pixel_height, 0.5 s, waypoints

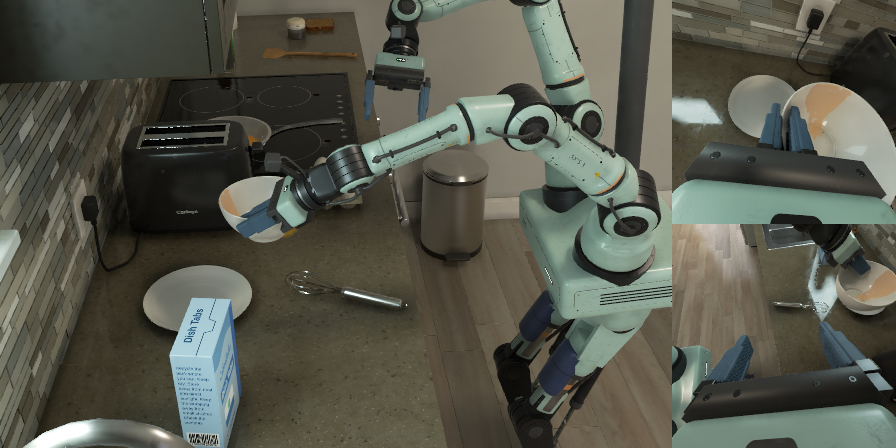R 98 665 1440, -12 62 -77, -99 -14 4, 94. L -172 762 1210, -81 56 15, 12 -9 99, 13. Camera 924, -1 53 85, 100 2 0

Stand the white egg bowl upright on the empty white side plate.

R394115259500500500501 L214261130500454500487
